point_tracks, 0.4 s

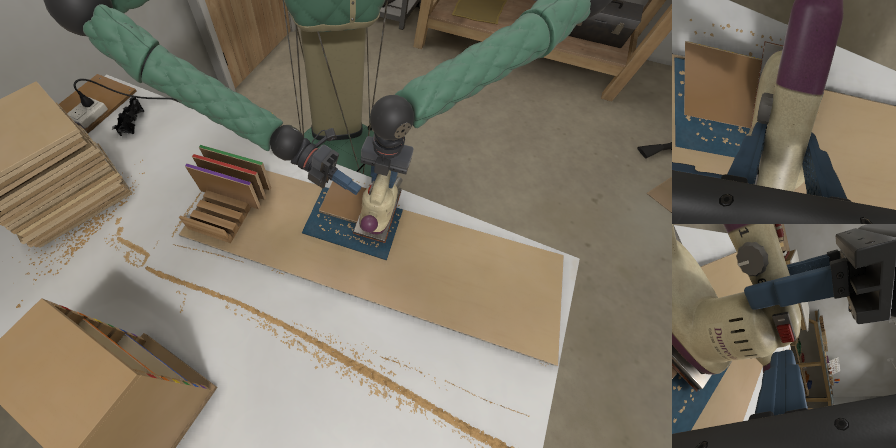R 47 -88 850, 82 57 -9, 16 -38 -91, 0. L 120 -111 874, 4 50 87, 94 28 -20, 34. Base. Camera 1669, -3 -49 -87
0: (314.6, 161.0, 0.861)
1: (353.2, 189.4, 0.859)
2: (354.9, 185.6, 0.841)
10: (386.6, 147.0, 0.770)
11: (392.5, 182.2, 0.869)
12: (371.9, 176.7, 0.880)
base: (0.000, 0.000, 0.000)

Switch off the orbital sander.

0: (314.7, 161.0, 0.861)
1: (353.3, 189.5, 0.859)
2: (355.0, 185.6, 0.841)
10: (386.6, 148.6, 0.776)
11: (390.4, 182.7, 0.876)
12: (373.8, 178.1, 0.884)
base: (0.000, 0.000, 0.001)
